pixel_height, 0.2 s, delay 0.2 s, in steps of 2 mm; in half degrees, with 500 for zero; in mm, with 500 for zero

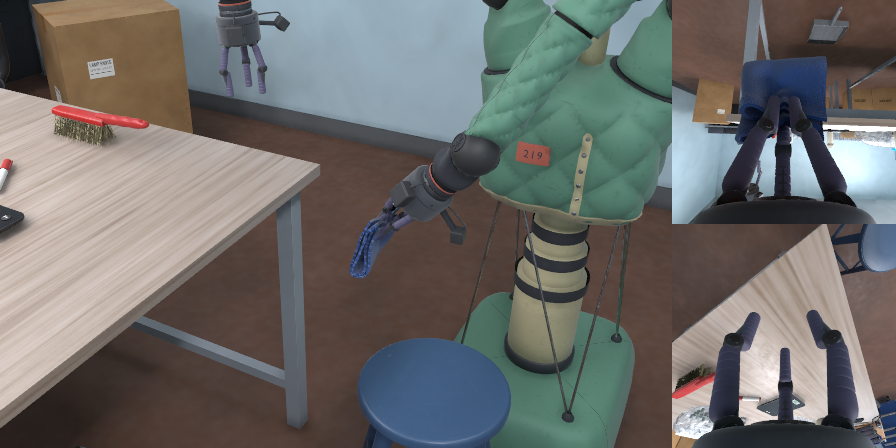R -183 501 1402, 8 100 -5, 87 -9 -48, 61. L 80 666 1117, -57 76 32, -8 33 -94, 13. Camera 1417, 0 51 86, 100 0 0

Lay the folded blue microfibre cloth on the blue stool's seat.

R246086458 L402289325498500496494
